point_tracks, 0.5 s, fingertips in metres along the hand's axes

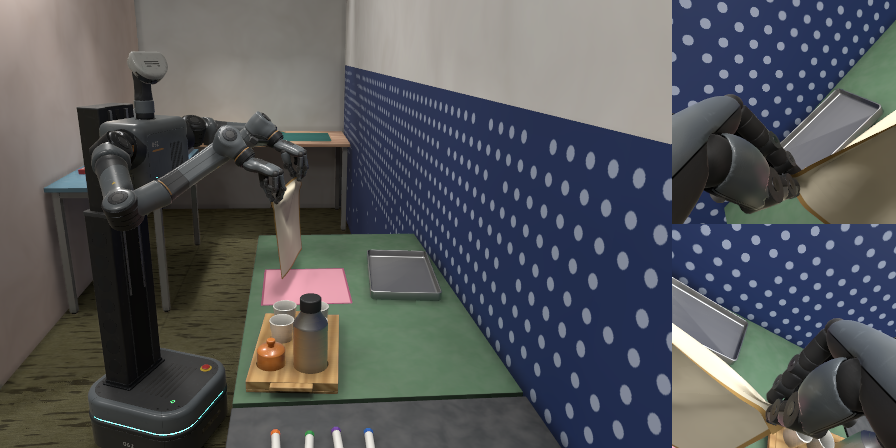R -181 -78 1596, 18 95 26, 96 -11 -27, 0, tips 17 36 125, 24 50 125, 6 51 126, -14 43 56. L -129 -160 1810, 18 95 26, -96 11 27, 0, tips 16 -39 124, 24 -50 125, 6 -47 125, -14 -43 56. Base. Camera 736, 2 -95 -31
0: (266.3, 158.0, 1.565)
1: (271.7, 197.5, 1.599)
2: (277.9, 196.7, 1.594)
3 thumb: (0.017, 0.036, 0.125)
4 index: (0.024, 0.050, 0.125)
5 middle: (0.006, 0.051, 0.126)
6 ring: (-0.014, 0.043, 0.056)
10: (290.1, 141.2, 1.778)
11: (294.5, 176.4, 1.813)
12: (300.0, 175.6, 1.807)
13 thumb: (0.016, -0.039, 0.124)
14 index: (0.024, -0.050, 0.125)
15 middle: (0.006, -0.047, 0.125)
16 ring: (-0.014, -0.043, 0.056)
base: (0.000, 0.000, 0.000)

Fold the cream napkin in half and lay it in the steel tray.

0: (266.0, 157.9, 1.565)
1: (271.5, 197.5, 1.599)
2: (277.6, 196.7, 1.594)
3 thumb: (0.018, 0.052, 0.120)
4 index: (0.023, 0.043, 0.122)
5 middle: (0.006, 0.044, 0.122)
6 ring: (-0.013, 0.042, 0.056)
10: (290.2, 141.2, 1.779)
11: (294.5, 176.4, 1.813)
12: (300.0, 175.7, 1.807)
13 thumb: (0.018, -0.052, 0.120)
14 index: (0.023, -0.042, 0.122)
15 middle: (0.006, -0.042, 0.122)
16 ring: (-0.013, -0.043, 0.056)
base: (0.000, 0.000, -0.265)
